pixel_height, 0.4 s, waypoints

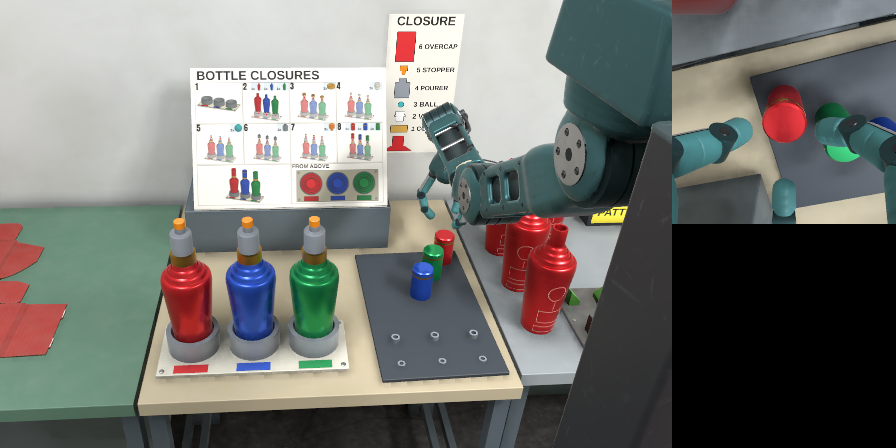R 253 711 1157, 0 100 0, -62 0 -79, 52, tips 0 -34 152, 29 17 152, -30 17 152. Base. Camera 839, 1 54 84, 100 -2 0

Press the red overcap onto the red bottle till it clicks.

R445224100500498500499t500500500i499500500m501499500 B500500500
